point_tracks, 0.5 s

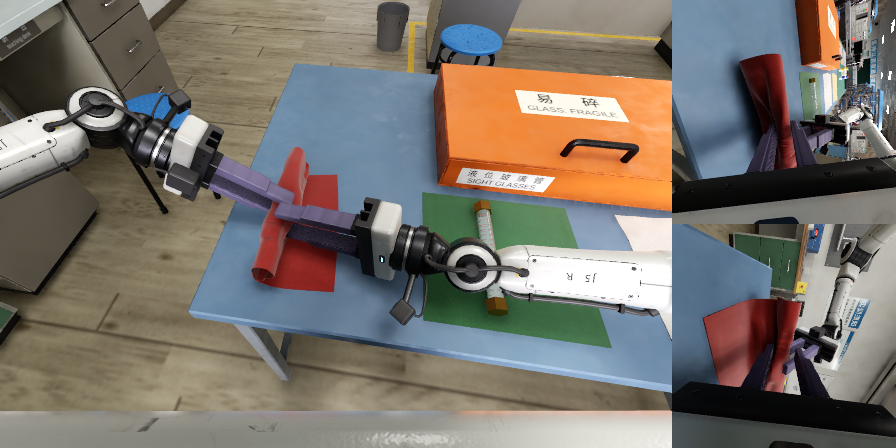R -71 -4 476, -93 -21 31, -14 -58 -80, 39. L -88 -33 501, 84 40 37, 52 -42 -74, 25. Base. Head 0 55. Camera 459, 0 -57 -82
0: (363.9, 238.0, 0.439)
1: (293.4, 231.3, 0.500)
2: (283.3, 208.2, 0.453)
10: (205.7, 167.4, 0.457)
11: (285.9, 195.2, 0.484)
12: (274.7, 208.7, 0.518)
base: (0.000, 0.000, 0.000)
head: (-0.001, 0.959)

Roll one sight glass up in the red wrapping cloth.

0: (394.1, 241.5, 0.418)
1: (317.7, 235.3, 0.482)
2: (308.7, 211.5, 0.435)
10: (205.5, 167.3, 0.457)
11: (284.7, 196.3, 0.487)
12: (275.5, 207.4, 0.514)
